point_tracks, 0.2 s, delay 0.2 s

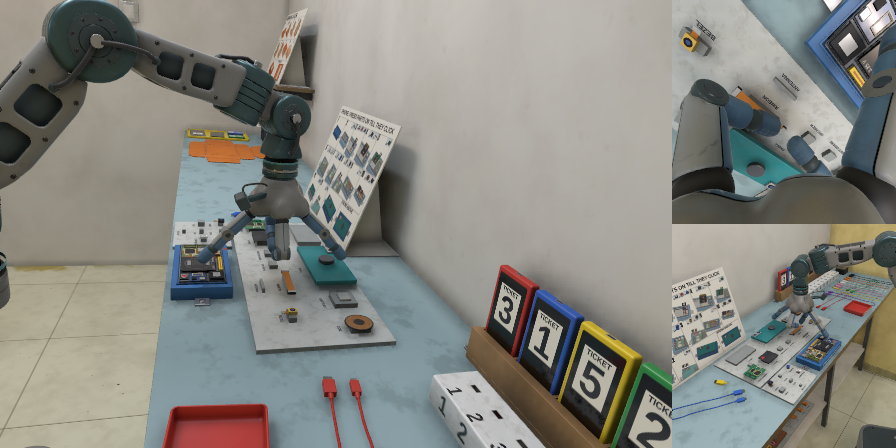R -110 70 841, -10 95 31, -27 -33 91, 17, tips 0 -18 127, 122 0 140, 0 18 127, -123 0 139. Camera 389, 11 -94 -31
0: (277.5, 197.5, 0.803)
1: (275.3, 266.0, 0.824)
2: (272.1, 257.8, 0.858)
3: (0.000, -0.018, 0.127)
4: (0.122, 0.000, 0.140)
5: (0.000, 0.018, 0.127)
6: (-0.123, 0.000, 0.139)

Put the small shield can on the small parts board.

0: (221.9, 185.1, 0.844)
1: (221.4, 250.2, 0.868)
2: (220.5, 243.2, 0.899)
3: (0.000, -0.016, 0.127)
4: (0.124, 0.000, 0.138)
5: (0.000, 0.017, 0.128)
6: (-0.124, 0.000, 0.138)
